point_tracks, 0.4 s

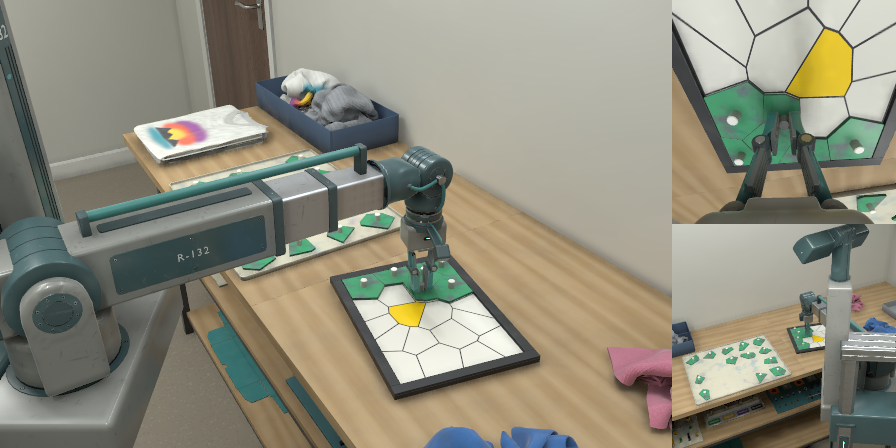R 159 107 1213, 4 86 50, -97 16 -20, 12. Base. Camera 743, -3 -87 -50
0: (422.4, 224.9, 1.153)
1: (428.3, 279.0, 1.216)
2: (412.3, 282.0, 1.210)
base: (0.000, 0.000, 0.000)

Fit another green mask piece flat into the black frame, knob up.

0: (422.6, 226.1, 1.155)
1: (425.6, 280.5, 1.217)
2: (415.5, 282.4, 1.213)
